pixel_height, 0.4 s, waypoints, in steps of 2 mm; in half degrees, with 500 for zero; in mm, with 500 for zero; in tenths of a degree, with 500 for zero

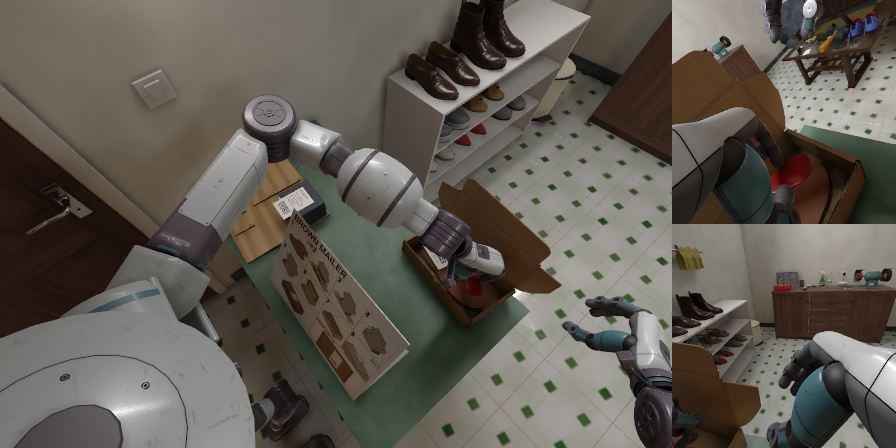R 468 706 166, -25 82 52, 84 -8 53, 50, tips 21 23 153, 30 93 154, 6 93 154. L 301 826 300, 1 100 -1, -100 1 -2, 16, tips 25 -33 133, 26 -82 135, 8 -56 81. Base. Camera 1735, -6 86 51, 100 7 0

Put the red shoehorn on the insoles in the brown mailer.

R584316514500500500499t500500500i500499500m500500499 L469282428500500500496t500499499i501504499m500500500 B500500500
